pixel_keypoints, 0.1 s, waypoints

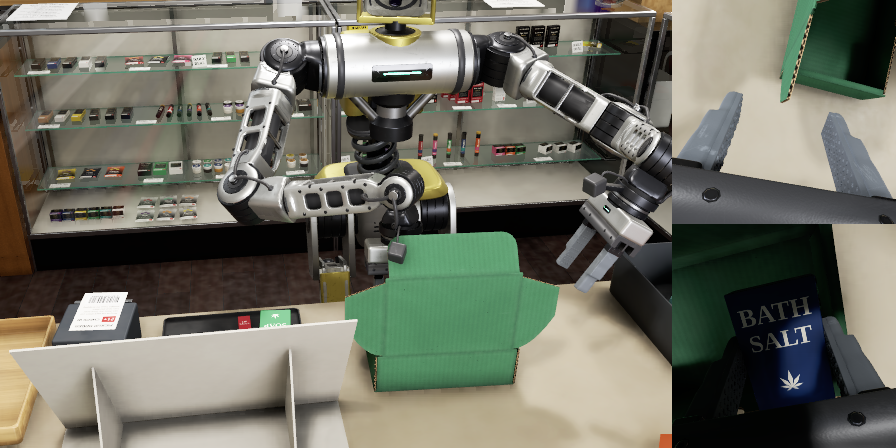R 105 143 1242, 1 95 31, -100 3 -8, 54. L 365 72 1143, -50 79 35, -12 -47 87, 60. Base. Camera 818, 0 -88 -47

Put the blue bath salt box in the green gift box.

R570544509587643507550646508 L786475500726549500747590500 B500500500
